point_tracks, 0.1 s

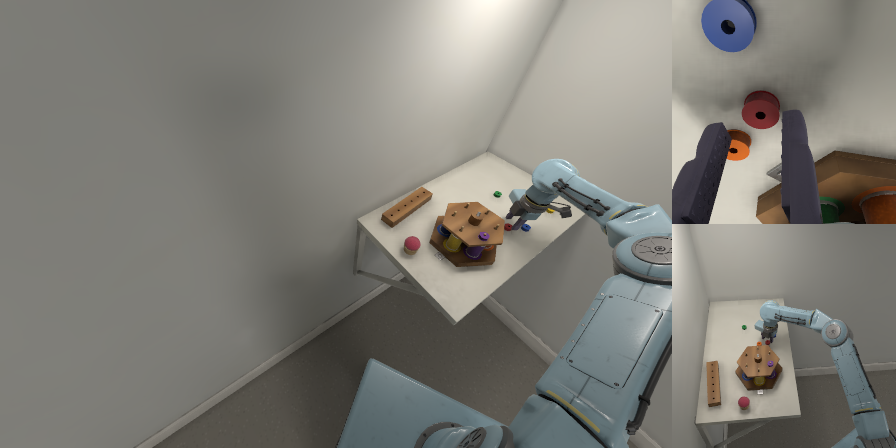R 565 4 813, 0 64 77, -2 76 -64, 35. Base. Camera 655, 0 -65 -76
0: (537.3, 196.9, 0.721)
1: (510.7, 217.8, 0.831)
2: (518.2, 231.3, 0.795)
base: (0.000, 0.000, 0.000)

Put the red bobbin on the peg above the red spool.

0: (535.0, 198.8, 0.728)
1: (509.0, 219.2, 0.838)
2: (516.3, 232.6, 0.802)
